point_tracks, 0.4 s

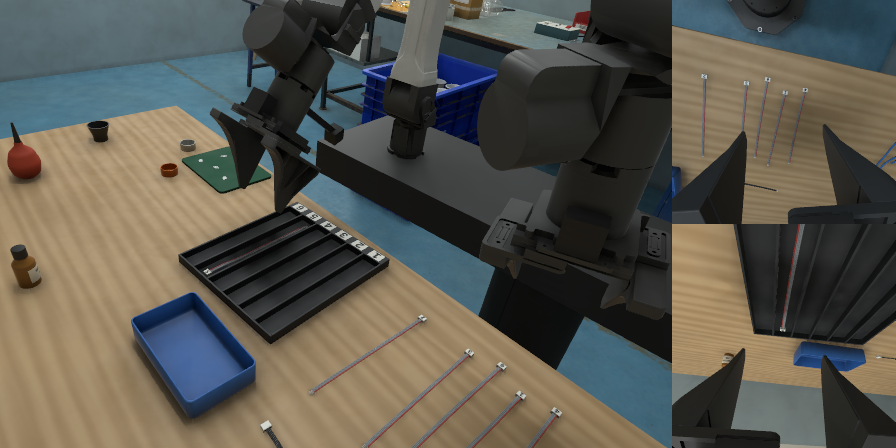R -100 -44 654, -49 87 6, 72 45 -53, 75. L 210 53 443, -3 84 53, 86 30 -42, 75. Camera 439, 8 -82 -56
0: (304.9, 114.7, 0.647)
1: (240.9, 177.7, 0.679)
2: (285.1, 206.1, 0.629)
10: (603.1, 162.5, 0.379)
11: (616.2, 298.2, 0.424)
12: (508.6, 262.7, 0.463)

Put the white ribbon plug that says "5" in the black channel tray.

0: (321.0, 103.6, 0.660)
1: (257.5, 165.8, 0.692)
2: (302.0, 192.7, 0.642)
10: (603.0, 162.7, 0.380)
11: (616.2, 298.3, 0.424)
12: (508.7, 262.8, 0.463)
